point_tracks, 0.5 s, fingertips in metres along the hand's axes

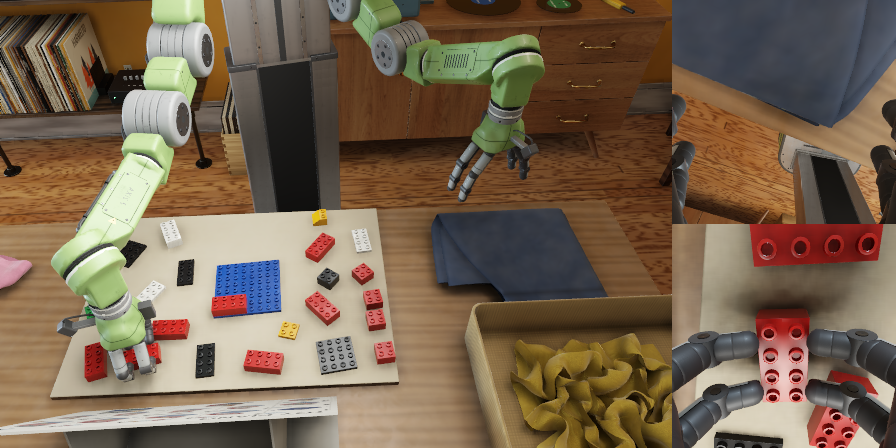R -341 232 912, 3 71 71, -30 -67 68, 27, tips 18 -22 130, 18 22 131, -18 21 130, -18 -22 130. L 306 -89 1044, 2 71 71, -90 32 -29, 126, tips 18 74 147, 18 -74 147, -18 -74 147, -18 74 147. Base. Camera 824, -2 -71 -71
0: (118.3, 315.5, 0.827)
1: (140.9, 367.0, 0.896)
2: (139.7, 344.2, 0.928)
3 thumb: (0.018, -0.022, 0.130)
4 index: (0.018, 0.022, 0.131)
5 middle: (-0.018, 0.021, 0.130)
6 ring: (-0.018, -0.022, 0.130)
10: (499.5, 128.3, 0.960)
11: (457.0, 189.2, 1.023)
12: (516.5, 167.9, 1.066)
13 thumb: (0.018, 0.074, 0.147)
14 index: (0.018, -0.074, 0.147)
15 middle: (-0.018, -0.074, 0.147)
16 ring: (-0.018, 0.074, 0.147)
base: (0.000, 0.000, 0.000)

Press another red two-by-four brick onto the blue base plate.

0: (118.4, 314.1, 0.824)
1: (140.7, 361.9, 0.898)
2: (139.9, 347.0, 0.920)
3 thumb: (0.018, -0.021, 0.129)
4 index: (0.018, 0.015, 0.128)
5 middle: (-0.018, 0.016, 0.128)
6 ring: (-0.018, -0.017, 0.128)
10: (499.6, 128.5, 0.960)
11: (457.1, 189.4, 1.023)
12: (516.6, 168.1, 1.066)
